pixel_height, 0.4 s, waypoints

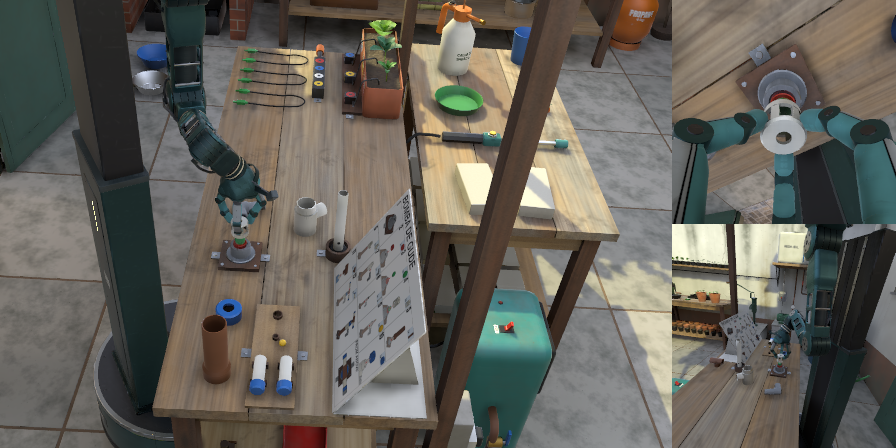R -150 1136 1317, 0 100 -1, -87 -1 -49, 34, tips 0 -25 152, 22 12 152, -23 13 151. Base. Camera 1253, 5 65 76, 100 -7 0

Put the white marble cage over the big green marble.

R239228095500499499485t500506498i490495496m509495496 B500500500
